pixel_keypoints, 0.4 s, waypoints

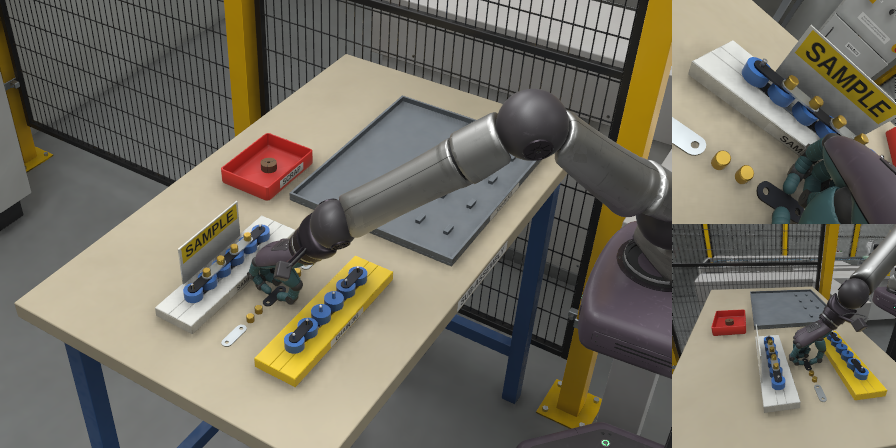R -106 128 1636, 0 78 63, -83 -36 43, 5, tips 18 32 106, 18 61 107, 6 43 70, -10 40 62, -21 40 56. Camera 1125, 0 -78 -63

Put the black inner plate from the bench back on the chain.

R442504481449587482439580481t500507497i501494497m500500496r500500496l500500498
